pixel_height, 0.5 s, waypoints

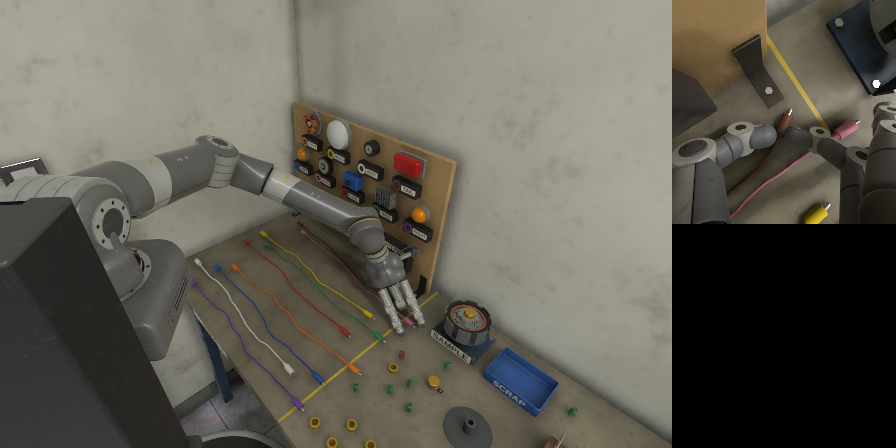R 191 789 737, 43 90 -7, 8 -11 -99, 8, tips 0 -21 157, 30 109 169, 0 11 158, -30 113 167. Base. Camera 798, 0 58 82, 100 0 0

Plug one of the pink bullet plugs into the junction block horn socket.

R400300017501501501494t500503500i500503497m500498499r500504497 B500500500
